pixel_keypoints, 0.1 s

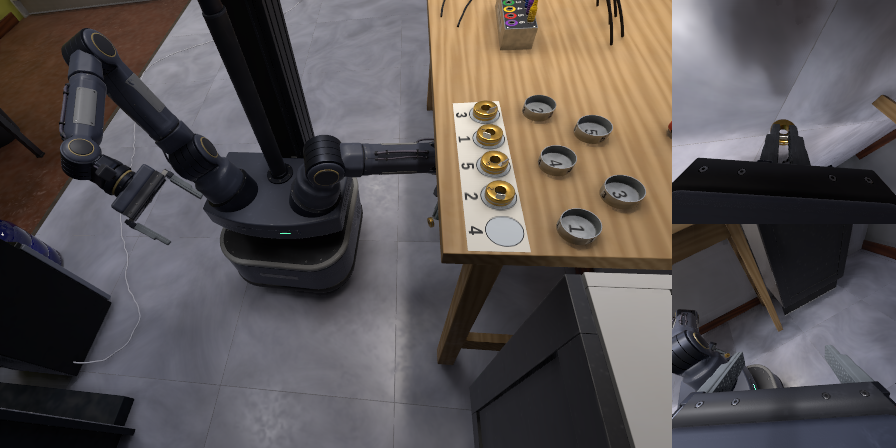R -338 -16 787, 82 53 22, -46 84 -28, 110. L 392 -33 1399, -27 87 42, 15 47 -87, 11. Camera 1284, -15 -56 -82

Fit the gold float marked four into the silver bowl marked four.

R294443500362452500328526500 L610442492599486495596482488
